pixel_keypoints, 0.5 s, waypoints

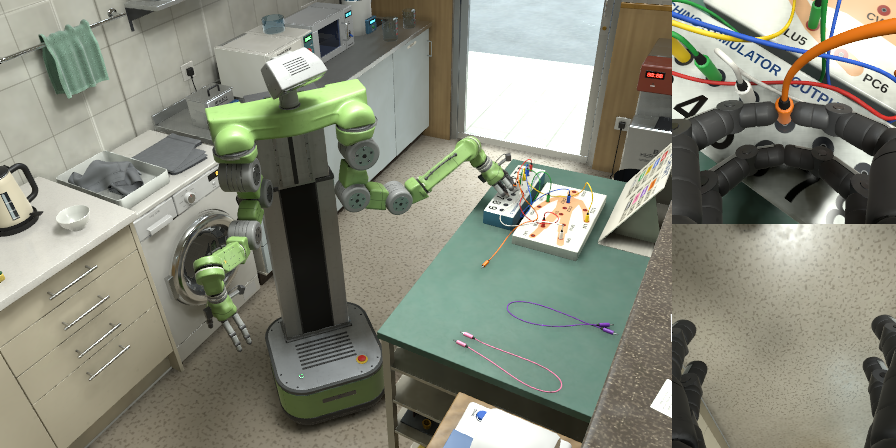R -326 331 1833, 12 80 59, 70 36 -62, 126, tips 18 -74 147, 18 74 147, -18 74 147, -18 -74 147. L 647 -121 2221, 72 57 39, -2 58 -81, 7, tips 19 11 131, 18 -12 130, -18 -5 133, -18 6 132. Base. Camera 2111, -9 -81 -57

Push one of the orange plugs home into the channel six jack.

R384618500t500500500i500500500m500500500r500500500 L655418498672453503671450499t500498499i502504499m500508496r500493497 B500500500
